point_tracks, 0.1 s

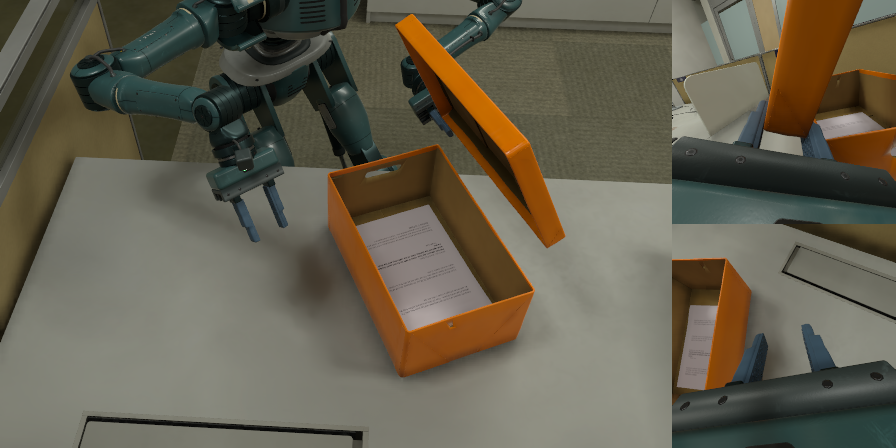R -113 5 1189, 35 89 28, -81 44 -39, 43. L 248 -204 1464, 34 65 -68, -83 54 10, 38. Camera 1193, 1 -64 -77
0: (238.3, 159.6, 1.155)
1: (282.5, 217.9, 1.201)
2: (249.9, 234.8, 1.177)
10: (431.6, 91.6, 1.545)
11: (445.1, 130.6, 1.467)
12: (469.3, 114.8, 1.461)

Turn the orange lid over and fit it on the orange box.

0: (238.2, 159.6, 1.155)
1: (282.4, 217.8, 1.201)
2: (249.9, 234.8, 1.177)
10: (431.3, 93.3, 1.537)
11: (448.1, 131.8, 1.460)
12: (466.6, 116.2, 1.450)
